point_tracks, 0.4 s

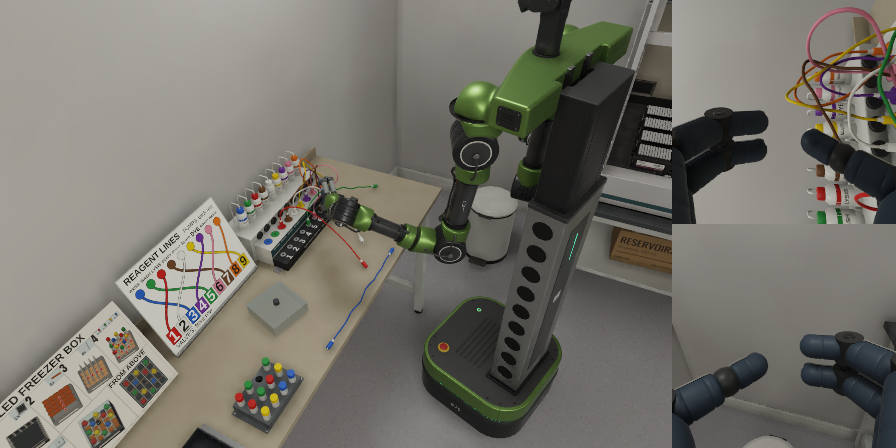R 825 -447 2197, 22 -61 76, 97 3 -26, 22, tips 0 -20 130, 12 19 131, -12 19 131. L -47 -133 1756, -33 -66 68, -4 73 69, 22, tips 0 21 129, 12 -19 130, -12 -19 131. Base. Camera 2121, -7 -74 -67
0: (527.6, 133.0, 2.106)
1: (520.6, 119.8, 2.202)
2: (530.9, 119.6, 2.191)
3: (0.000, -0.020, 0.130)
4: (0.012, 0.019, 0.131)
5: (-0.012, 0.019, 0.131)
10: (332.9, 206.5, 1.675)
11: (321.3, 189.3, 1.770)
12: (321.5, 179.7, 1.741)
13: (0.000, 0.021, 0.129)
14: (0.012, -0.019, 0.130)
15: (-0.012, -0.019, 0.131)
base: (0.000, 0.000, 0.000)

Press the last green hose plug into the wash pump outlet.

0: (527.6, 133.0, 2.106)
1: (520.5, 119.8, 2.202)
2: (530.9, 119.6, 2.191)
10: (336.1, 186.7, 1.686)
11: (330.2, 175.3, 1.796)
12: (336.4, 165.7, 1.778)
13: (0.000, 0.021, 0.130)
14: (0.012, -0.020, 0.131)
